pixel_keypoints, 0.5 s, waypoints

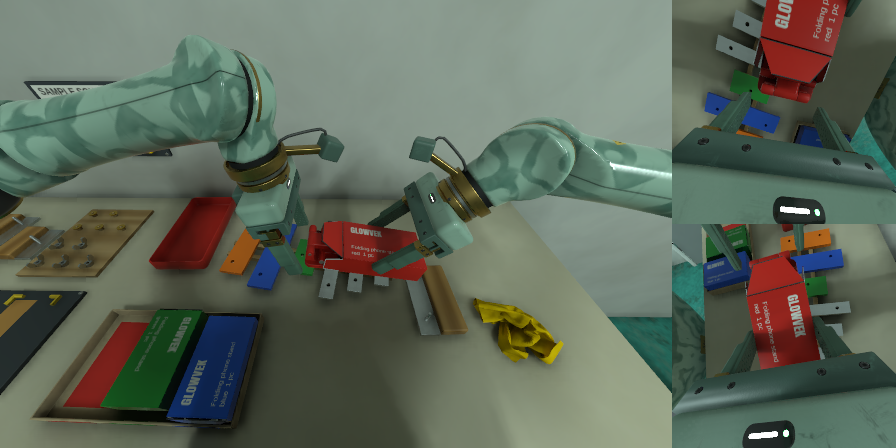R 69 32 358, -69 50 52, 3 -70 71, 76. L -60 27 352, 20 69 70, 0 71 -70, 87. Base. Camera 1238, 0 -71 -71

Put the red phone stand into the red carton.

R613467499545562507539500490 L401453564462539587465515440
